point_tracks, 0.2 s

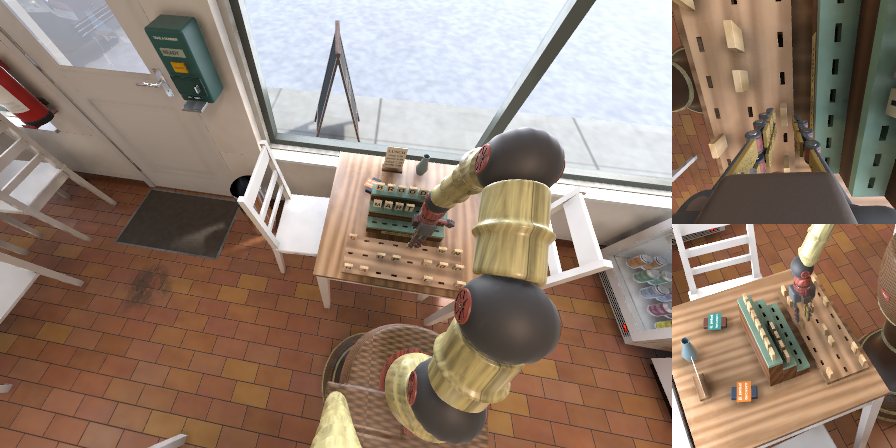R 328 68 1033, -1 51 86, 17 -85 51, 26. Base. Camera 1757, 0 -50 -86
0: (422.7, 224.7, 0.930)
1: (413.7, 244.2, 1.022)
2: (413.8, 234.4, 1.045)
base: (0.000, 0.000, 0.000)

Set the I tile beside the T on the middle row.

0: (421.5, 227.0, 0.945)
1: (412.8, 243.2, 1.043)
2: (412.8, 239.0, 1.053)
